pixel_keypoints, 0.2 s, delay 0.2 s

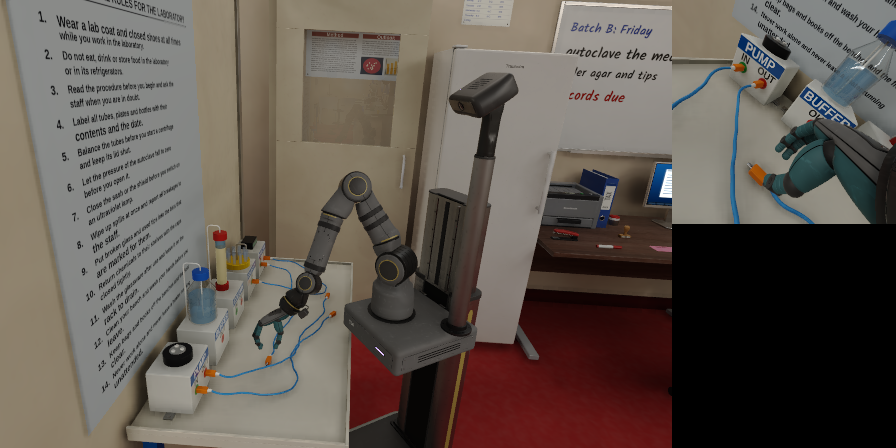R -198 353 1237, -8 99 13, -100 -7 -6, 30, tips 13 18 104, 20 61 105, 5 61 106. Base. Camera 813, 5 -94 -34

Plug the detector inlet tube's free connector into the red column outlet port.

R437623504442683502423678510t500500500i500500500m500500500 B500500500
